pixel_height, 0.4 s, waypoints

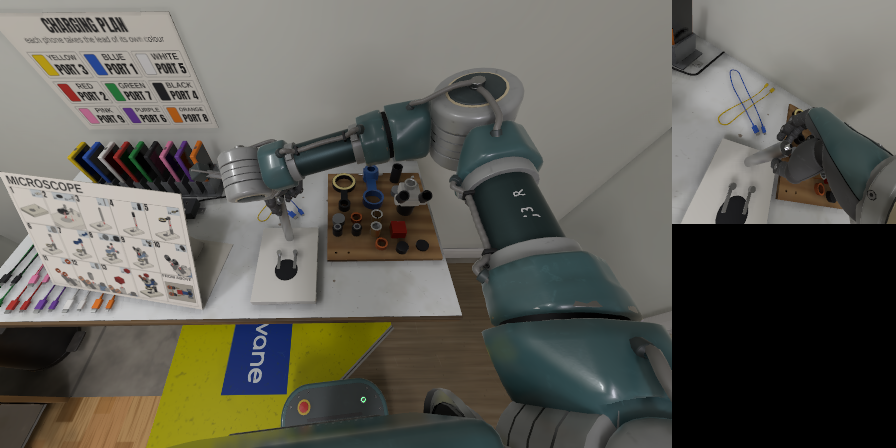R -133 467 392, 1 100 1, 19 -1 98, 28, tips 15 25 124, 23 68 125, 6 68 125, -10 41 64, -22 40 58. Base. Head -6 55. Camera 639, 0 81 58, 100 0 0

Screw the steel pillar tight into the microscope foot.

R281203171500497500501t500500500i500499500m500499500r500500501l500500501 B500500500
